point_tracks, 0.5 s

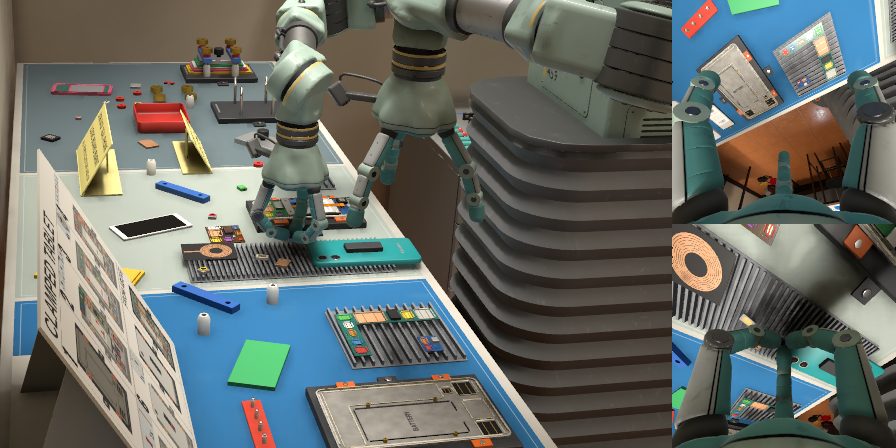R -64 21 1635, -6 92 39, 96 -5 27, 8, tips 0 -12 133, 10 5 132, -11 6 133. L 82 -28 1295, -6 92 39, -22 -39 89, 142, tips 0 82 147, 71 -41 147, -71 -41 147. Base. Camera 696, 6 -92 -39
0: (295.0, 160.3, 1.588)
1: (281.9, 238.2, 1.631)
2: (300.5, 237.1, 1.639)
3: (0.000, -0.012, 0.133)
4: (0.010, 0.005, 0.132)
5: (-0.011, 0.006, 0.133)
10: (414.3, 98.6, 1.248)
11: (387.0, 173.7, 1.367)
12: (426.5, 226.2, 1.222)
13: (0.000, 0.082, 0.147)
14: (0.071, -0.041, 0.147)
15: (-0.071, -0.041, 0.147)
base: (0.000, 0.000, 0.000)

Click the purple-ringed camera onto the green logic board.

0: (294.0, 152.4, 1.594)
1: (283.8, 229.9, 1.639)
2: (297.1, 229.2, 1.644)
3: (0.000, -0.008, 0.130)
4: (0.004, 0.002, 0.128)
5: (-0.005, 0.003, 0.128)
10: (414.2, 98.8, 1.248)
11: (386.8, 173.8, 1.367)
12: (426.3, 226.4, 1.222)
